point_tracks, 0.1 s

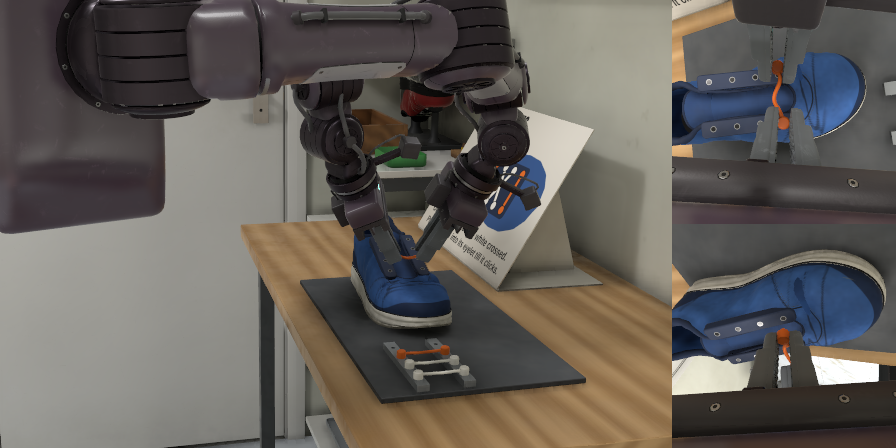R 129 36 1297, -45 74 50, 3 57 -82, 10. L 80 38 1284, 41 74 53, 3 57 -82, 10. Base. Camera 474, 1 -97 -25
0: (467.7, 184.8, 1.236)
1: (423.3, 241.9, 1.309)
2: (425.7, 254.2, 1.284)
10: (357.5, 185.9, 1.220)
11: (391.6, 255.9, 1.272)
12: (389.8, 243.5, 1.297)
base: (0.000, 0.000, 0.000)

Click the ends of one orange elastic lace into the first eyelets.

0: (467.6, 187.5, 1.239)
1: (423.4, 246.2, 1.307)
2: (425.1, 254.5, 1.291)
10: (358.1, 188.3, 1.222)
11: (391.7, 256.0, 1.278)
12: (390.5, 247.6, 1.294)
